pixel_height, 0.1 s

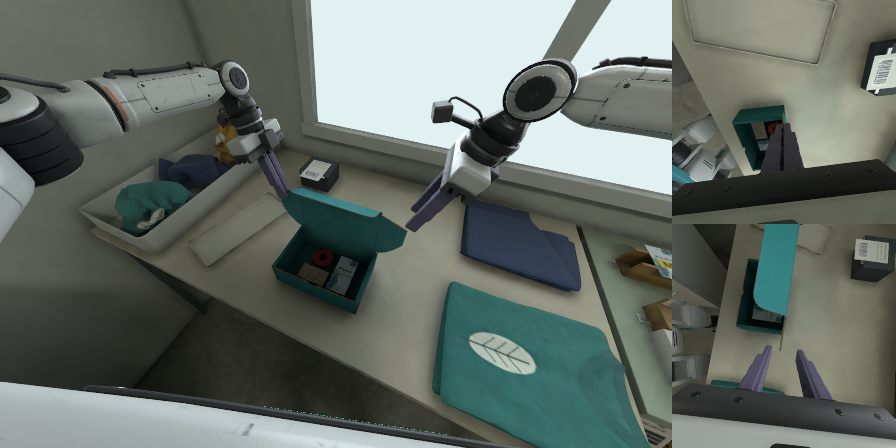R 168 342 322, -29 95 10, 41 3 91, 45. L -138 389 452, 27 95 -15, 39 3 92, 2. Base. Head 7 49. Camera 574, 0 75 66, 100 0 0

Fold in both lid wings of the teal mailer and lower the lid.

R411220219501500500500 L283192186500500500498 B500500500 E500499
